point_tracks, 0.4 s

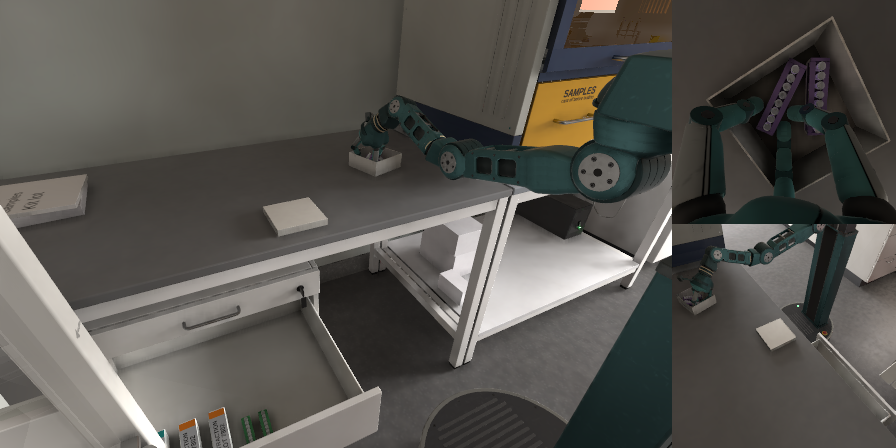R 119 -216 1253, -3 60 80, 94 30 -19, 26, tips 0 -36 152, 12 7 152, -12 7 153. Camera 1338, 0 -85 -52
0: (373.5, 132.4, 1.157)
1: (363.1, 158.5, 1.257)
2: (375.8, 162.1, 1.249)
3: (0.000, -0.036, 0.152)
4: (0.012, 0.007, 0.152)
5: (-0.012, 0.007, 0.153)

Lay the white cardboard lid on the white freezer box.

0: (374.2, 121.5, 1.139)
1: (363.6, 148.9, 1.239)
2: (376.5, 152.4, 1.231)
